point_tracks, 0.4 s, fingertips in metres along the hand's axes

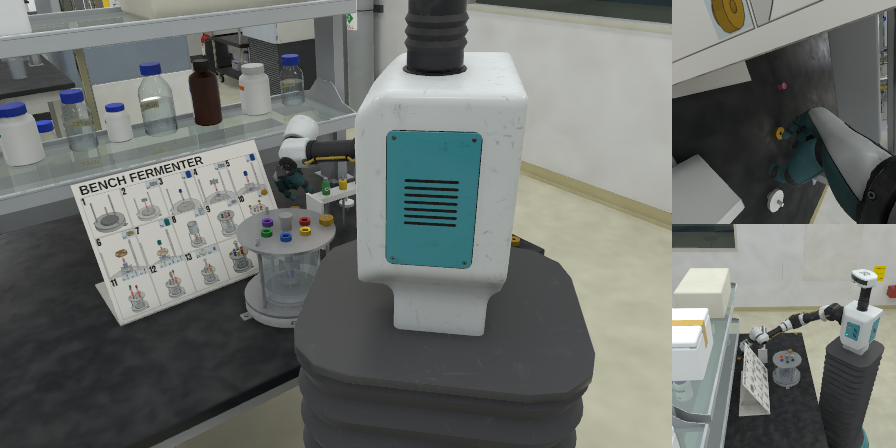R -94 -73 1510, 41 66 63, -82 -2 57, 28, tips 15 17 124, 15 77 125, 6 43 74, -10 40 66, -22 39 59. Base. Camera 710, -4 -89 -46
0: (278.1, 162.6, 1.435)
1: (306.9, 195.3, 1.496)
2: (292.5, 195.5, 1.524)
3 thumb: (0.015, 0.017, 0.124)
4 index: (0.015, 0.077, 0.125)
5 middle: (0.006, 0.043, 0.074)
6 ring: (-0.010, 0.040, 0.066)
7 little: (-0.022, 0.039, 0.059)
base: (0.000, 0.000, 0.000)

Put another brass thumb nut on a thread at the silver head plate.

0: (282.8, 162.9, 1.494)
1: (301.0, 200.5, 1.555)
2: (287.3, 197.2, 1.581)
7 little: (-0.021, 0.039, 0.059)
